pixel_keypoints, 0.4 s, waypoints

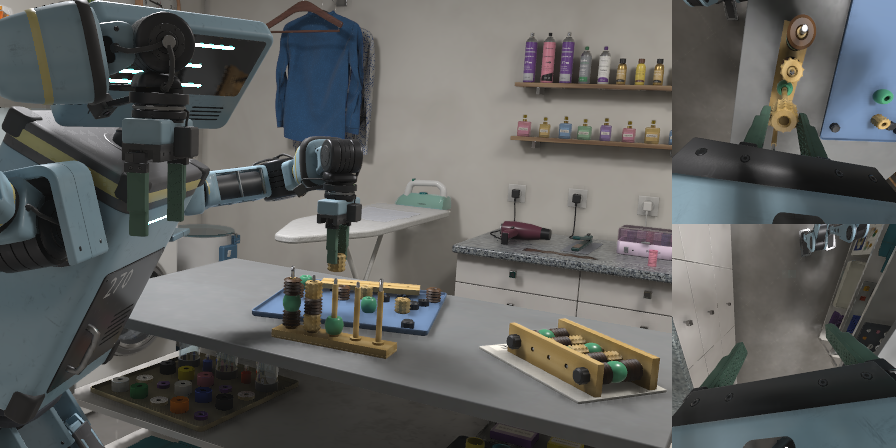R -217 -7 921, -4 99 15, 14 -15 98, 110. L 2 67 1570, -4 99 15, 43 -12 89, 37. Base. Camera 1338, 4 -99 -15

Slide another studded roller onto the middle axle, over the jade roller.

R324343500 L502496506504578502494584509 B500500500
